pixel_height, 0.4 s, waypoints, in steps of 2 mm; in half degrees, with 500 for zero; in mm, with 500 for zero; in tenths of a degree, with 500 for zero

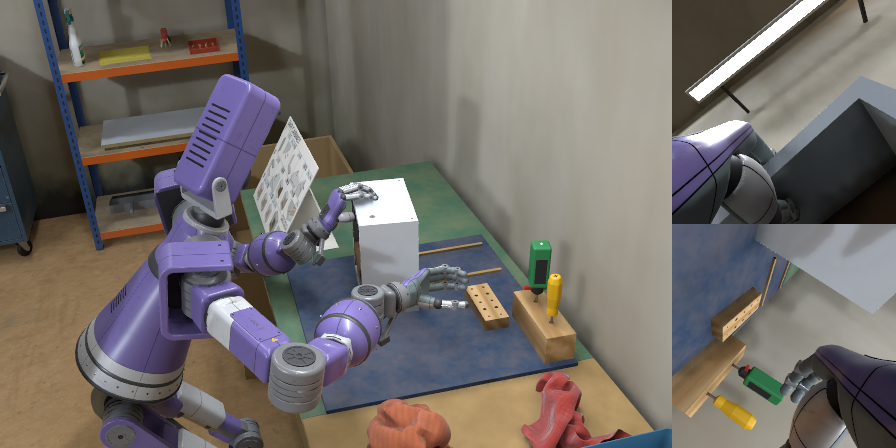R 210 950 1353, 99 9 -12, 12 6 99, 64, tips 15 7 125, 21 86 125, 4 86 125, -12 87 121. L 35 892 1694, 97 0 25, 0 100 1, 9, tips 15 -32 124, 21 -56 125, 3 -56 125, -12 -56 122. Base. Camera 1999, -3 49 87, 100 6 0

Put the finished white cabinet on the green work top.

R460294526500500500501t500500500i500500500m500500500r500500500 L372200554499498499491t506451470i499527486m502514492r501512494
